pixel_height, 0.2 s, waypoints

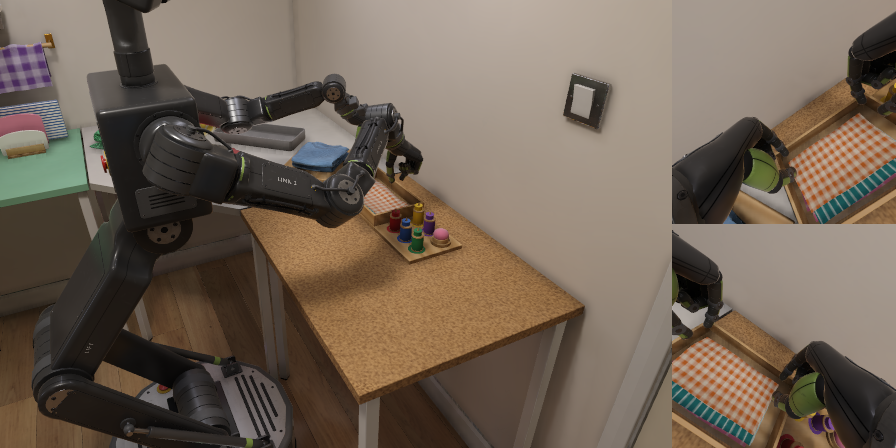R 157 620 1251, -13 99 9, 85 7 52, 8, tips 15 30 124, 15 63 125, 6 44 74, -10 40 66, -22 39 59. L 88 621 1397, -2 98 -17, -94 -8 -34, 8, tips 15 -30 125, 15 -64 126, 7 -44 74, -10 -40 66, -21 -39 59. Base. Camera 731, -1 52 85, 100 1 0

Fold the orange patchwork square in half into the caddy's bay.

R394173123500500500499t500499500i500500500m500500499r500500500l501501499 L366152122500500500500t500500500i500500500m500500499r500500500l500500500 B500500500
